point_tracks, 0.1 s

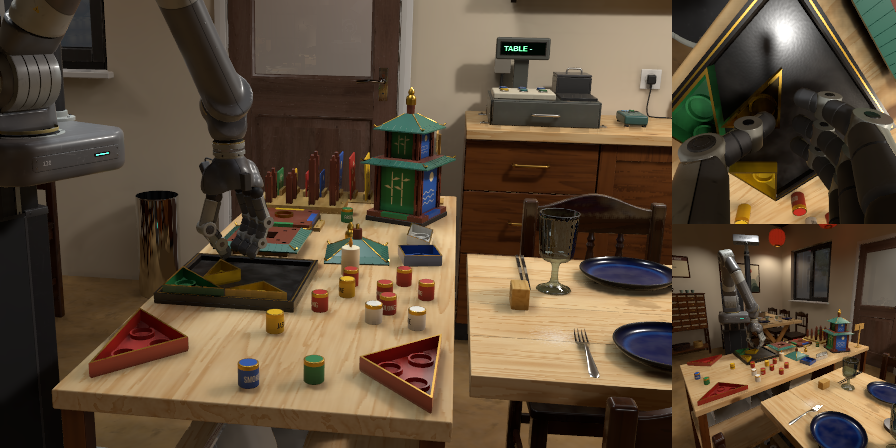R -194 41 1581, 2 96 28, 81 -18 56, 17, tips 0 -22 175, 30 18 178, 0 19 178, -30 19 178. Base. Camera 515, 2 -97 -25
0: (230.0, 183.6, 1.547)
1: (225.1, 246.5, 1.570)
2: (242.1, 242.6, 1.591)
3: (0.000, -0.022, 0.175)
4: (0.030, 0.018, 0.178)
5: (0.000, 0.019, 0.178)
6: (-0.030, 0.019, 0.178)
base: (0.000, 0.000, 0.000)

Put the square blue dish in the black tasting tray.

0: (245.2, 164.0, 1.548)
1: (240.1, 227.0, 1.573)
2: (257.7, 223.3, 1.593)
3: (0.000, -0.022, 0.176)
